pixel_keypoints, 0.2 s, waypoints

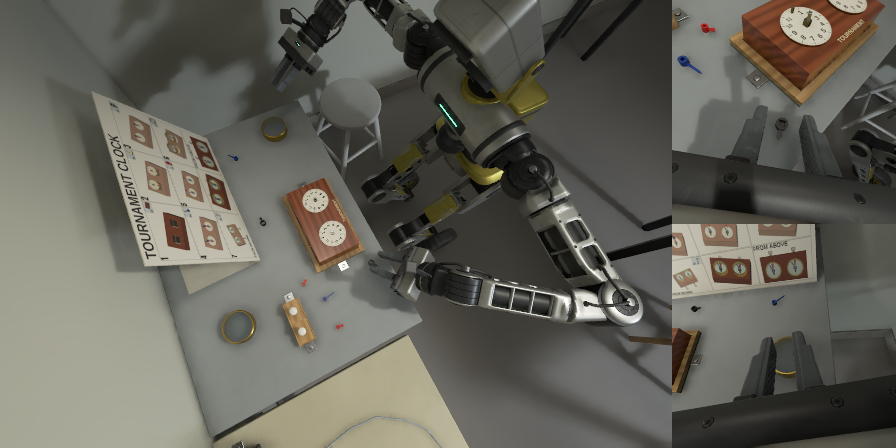R -154 -372 792, -67 65 36, -60 -76 26, 18. L 107 96 741, -68 -14 72, 49 -82 30, 34. Base. Camera 1578, 2 -34 -94

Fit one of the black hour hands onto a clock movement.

R470230500 L580576525544542523534569524 B500500500
